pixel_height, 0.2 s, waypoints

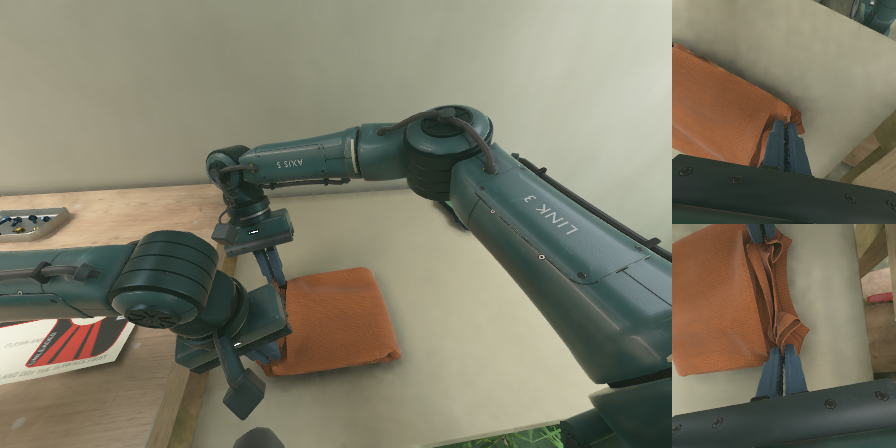R -110 358 322, 23 94 -24, -97 20 -16, 5. L -95 357 185, 19 96 21, -92 25 -31, 3. Base. Head -15 36. Camera 392, 0 59 81, 100 0 0

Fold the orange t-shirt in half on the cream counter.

R274278034494501500502 L266352034496503501499 B500500500
